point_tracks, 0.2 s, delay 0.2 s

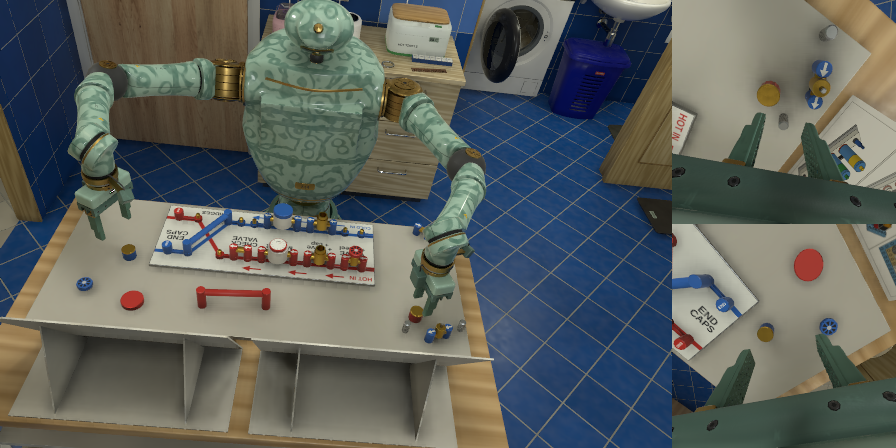R -495 -1 1201, -10 72 69, -44 59 -68, 69. L 197 176 1219, -10 72 68, 29 68 -67, 41. Base. Camera 1045, 11 -72 -68
0: (101.4, 180.7, 1.118)
1: (126.3, 211.2, 1.231)
2: (97.3, 234.6, 1.170)
10: (434.3, 265.5, 1.137)
11: (427.8, 311.9, 1.198)
12: (416.9, 290.7, 1.240)
base: (0.000, 0.000, 0.000)

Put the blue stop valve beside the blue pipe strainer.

0: (101.3, 180.8, 1.118)
1: (126.3, 211.2, 1.231)
2: (97.3, 234.7, 1.171)
10: (456.8, 280.8, 1.132)
11: (450.0, 326.4, 1.194)
12: (437.2, 304.9, 1.235)
